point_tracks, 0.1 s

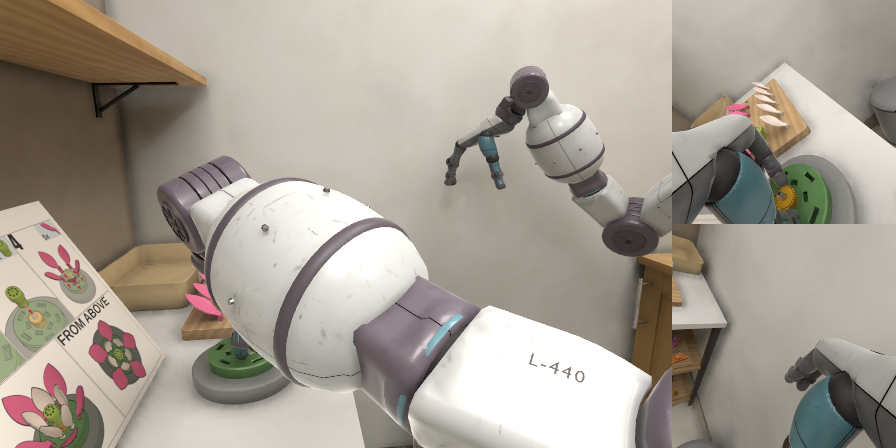R 356 -111 1072, 3 98 21, -66 -14 74, 119, tips 21 -14 152, 30 130 154, 6 130 155. L -135 165 609, -6 97 24, 9 24 -97, 17, tips 22 -32 152, 23 -84 154, 8 -56 79. Base. Camera 1151, -2 -98 -21
0: (474.9, 132.4, 1.046)
1: (498.3, 181.8, 1.021)
2: (449.7, 178.2, 1.124)
3: (0.021, -0.014, 0.152)
4: (0.030, 0.130, 0.154)
5: (0.006, 0.130, 0.155)
10: (243.4, 258.1, 0.580)
11: (241.4, 342.2, 0.591)
12: (244.7, 329.4, 0.627)
13: (0.022, -0.032, 0.152)
14: (0.023, -0.084, 0.154)
15: (0.008, -0.056, 0.079)
base: (0.000, 0.000, 0.000)

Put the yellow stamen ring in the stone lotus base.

0: (474.8, 132.4, 1.046)
1: (498.2, 181.8, 1.021)
2: (449.6, 178.2, 1.124)
10: (241.9, 237.6, 0.589)
11: (239.6, 322.0, 0.597)
12: (243.6, 308.3, 0.640)
13: (0.021, -0.026, 0.153)
14: (0.022, -0.088, 0.155)
15: (0.008, -0.056, 0.086)
